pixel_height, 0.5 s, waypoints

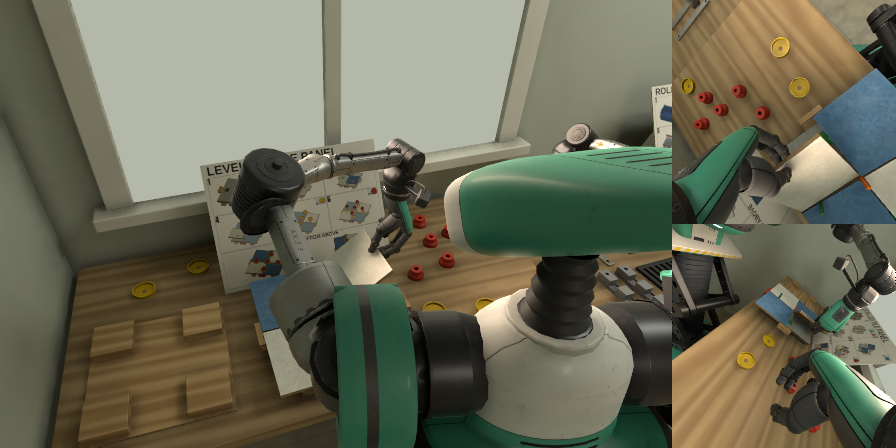R 413 642 839, 0 100 0, -96 0 -29, 26, tips 15 26 124, 24 68 125, 6 68 125, -10 40 66, -22 39 60. L 80 663 794, -66 73 -18, -69 -68 -24, 4, tips 14 -45 122, 24 -64 125, 6 -64 125, -10 -43 56, -22 -42 51. Base. Camera 798, 0 60 80, 100 0 0

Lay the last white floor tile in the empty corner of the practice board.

R521228156t500500500i500500500m500501500r500500500l500500500 L378263091498500505496t502490496i499508498m500509497r500500500l501501500 B500500500
